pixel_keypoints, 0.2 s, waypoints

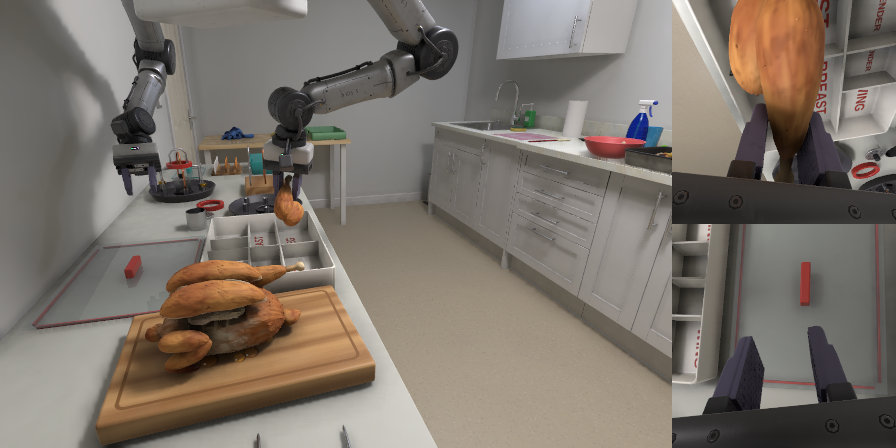R -454 -88 860, 27 90 -33, -92 14 -37, 40. L -105 -72 800, -9 89 45, -99 -13 7, 27. Base. Camera 393, -1 -93 -36

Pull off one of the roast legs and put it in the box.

R301379500319440500291444500 L449373571443452558459452563 B500500500
